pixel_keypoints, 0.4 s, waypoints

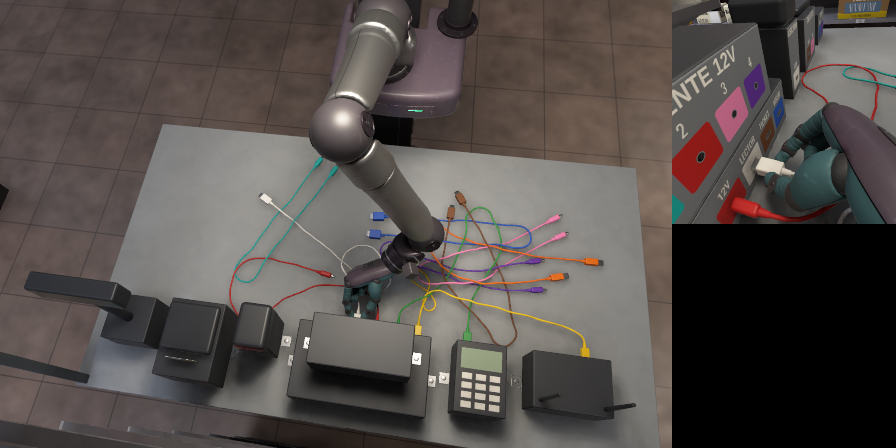R 48 198 1127, -11 91 40, -99 -14 5, 4, tips 18 34 124, 16 60 125, 7 46 62, -10 43 55, -22 42 50. Base. Camera 1950, -7 -40 -91

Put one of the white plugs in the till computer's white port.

R527567498525639497517638498t502527489i505471486m500500500r500500500l501500501 B500500500
